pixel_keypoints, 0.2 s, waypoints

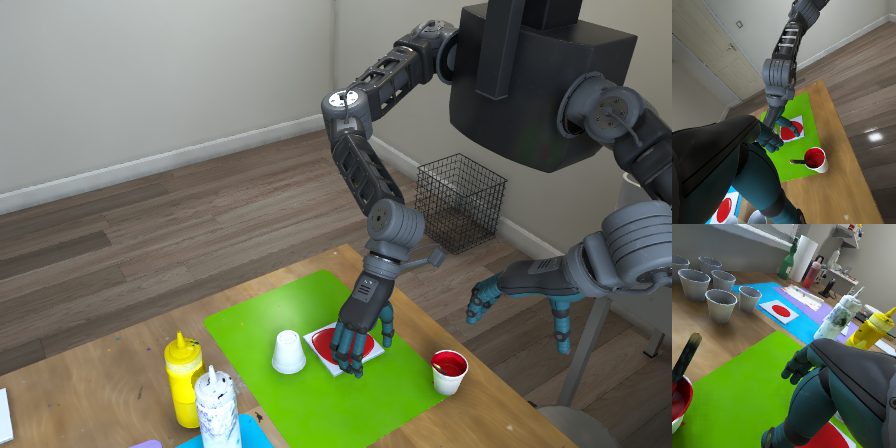R 60 218 971, 10 88 47, -65 41 -63, 70, tips 15 5 124, 21 89 125, 4 90 125, -12 90 122. L 252 139 791, -2 83 56, 80 35 -48, 96, tips 15 12 123, 21 -106 124, 4 -106 125, -13 -107 122. Camera 773, 2 -83 -56

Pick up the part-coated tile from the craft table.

R529616509548681507518724511t500500500i500500500m500500500r500500500 L702549499724684497644626501
